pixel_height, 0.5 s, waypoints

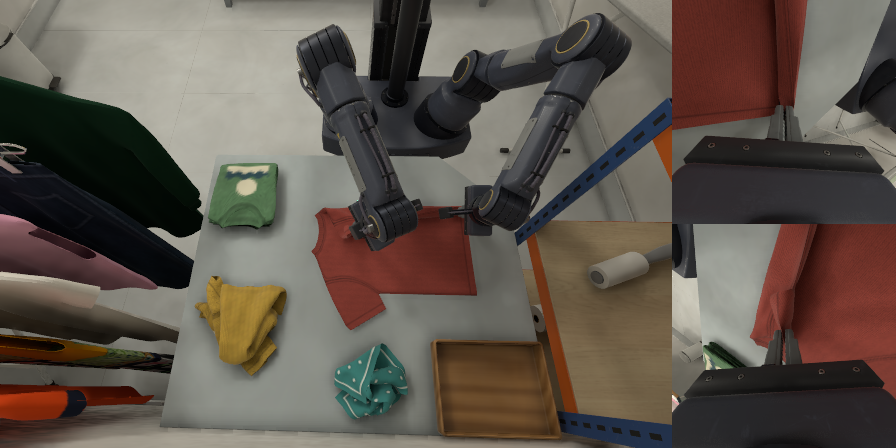R 43 753 347, -21 91 36, 46 42 -78, 4. L 309 780 396, 1 90 43, 2 -43 90, 2. Base. Camera 817, -2 91 42, 100 2 0

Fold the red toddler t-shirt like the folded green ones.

R358230046500500500497 L462212032500500500498
